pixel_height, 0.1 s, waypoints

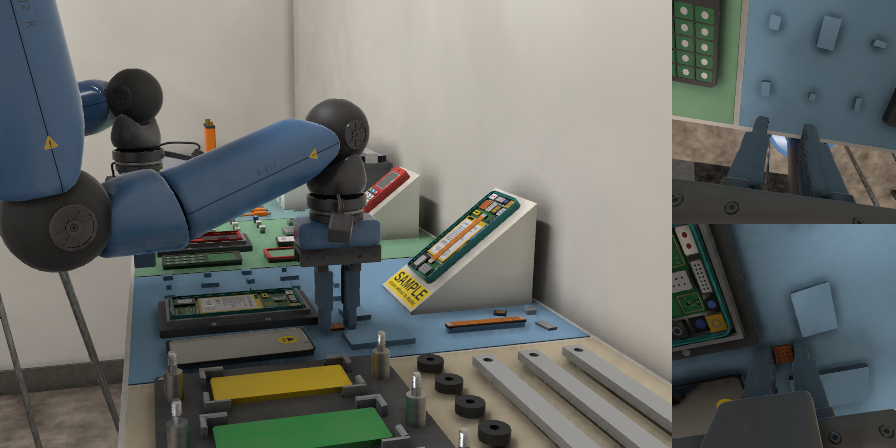R 0 307 841, 0 100 0, 97 0 23, 20. L -273 275 1018, 0 100 0, 24 0 -97, 30. Base. Camera 314, 0 22 98, 100 0 0

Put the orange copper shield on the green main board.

R336317007500500500480 L144254039501499500500 B500500500
